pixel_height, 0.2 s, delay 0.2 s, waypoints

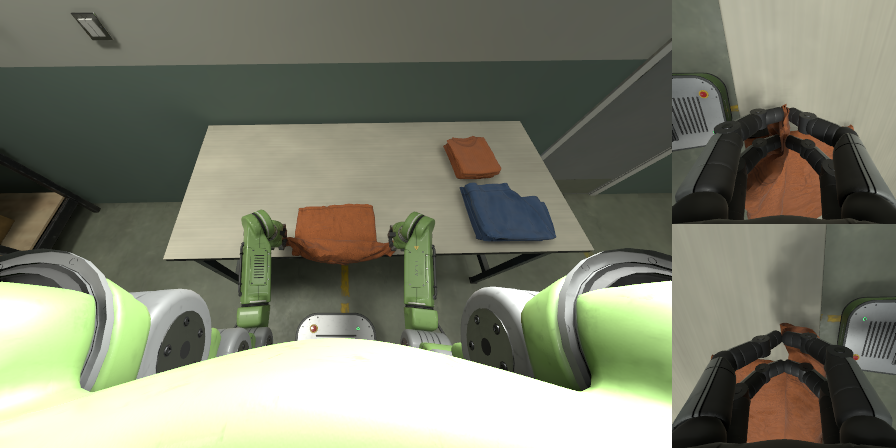R 230 802 341, 0 96 28, -1 28 -96, 0, tips 19 -8 144, 18 6 143, -18 4 142, -18 -5 142. L -218 803 346, 0 96 27, 2 -27 96, 0, tips 18 9 144, 18 -7 143, -18 -8 144, -18 8 143. Base. Head 0 63. Camera 867, 0 89 45, 100 0 0

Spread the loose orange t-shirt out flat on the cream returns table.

R392235046501500500500t500526484i500466476m500467476r500533477 L281233046502500500500t501474484i500534475m500537473r500464474 B500500500 E500499
